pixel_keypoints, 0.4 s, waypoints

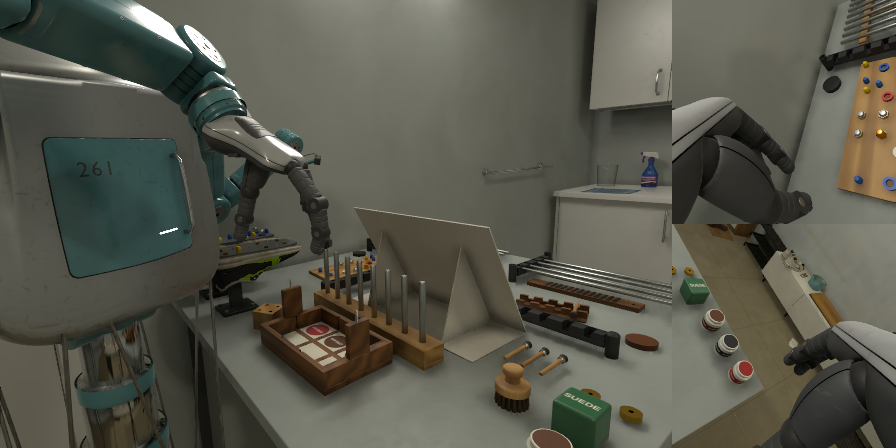R -66 13 437, 4 98 18, 86 6 -50, 96, tips 15 -12 123, 21 106 124, 4 106 125. L -96 -58 1217, 5 98 18, -16 18 -97, 12, tips 15 -27 125, 15 -65 126, 7 -44 74. Base. Camera 416, -4 -98 -18

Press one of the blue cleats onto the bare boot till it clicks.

R434355499 L470430516472488512473484519t500501500i499500500m500500499 B500500500
